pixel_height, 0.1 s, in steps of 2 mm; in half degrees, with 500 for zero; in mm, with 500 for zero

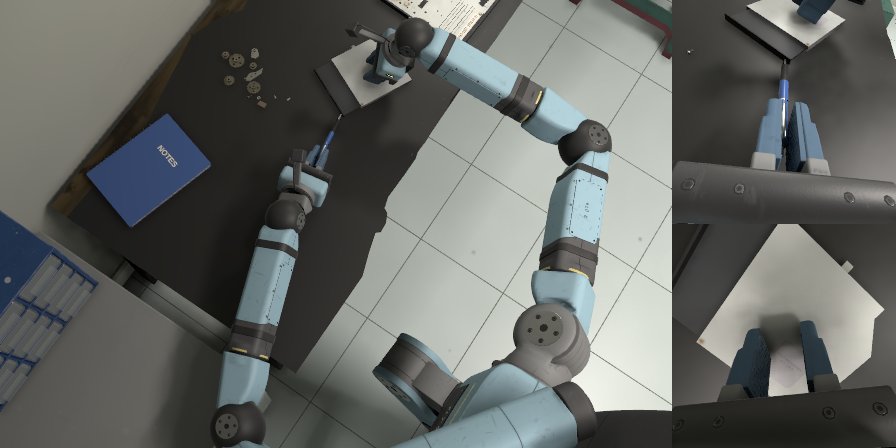R 141 1548 777, -37 93 6, 16 0 99, 30. L 23 1539 574, 38 32 87, 92 0 -40, 9. Camera 2326, 4 96 27, 100 -4 0

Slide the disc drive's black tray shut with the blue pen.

R373070387500500500500 L326152393499499500491
